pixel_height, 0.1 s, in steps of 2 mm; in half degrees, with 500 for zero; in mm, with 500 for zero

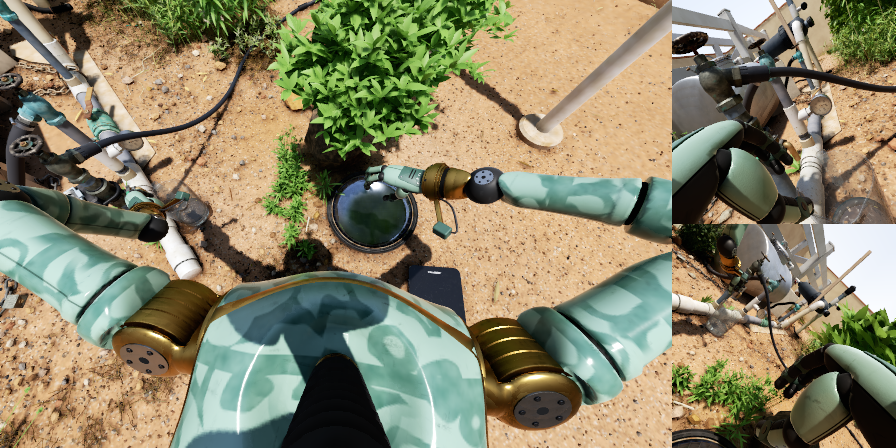R 92 432 243, -29 94 17, -81 -34 48, 35, tips 13 16 104, 18 63 106, 3 63 105. L -473 536 269, -18 89 41, 86 35 -38, 35, tips 13 -15 104, 17 -63 106, 4 -63 105. Camera 764, 0 93 36, 100 0 0

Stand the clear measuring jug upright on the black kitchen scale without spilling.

R377190166500500500501t500500500i500501500m500500500 L165202106491521510500t500500500i500500500m500500500
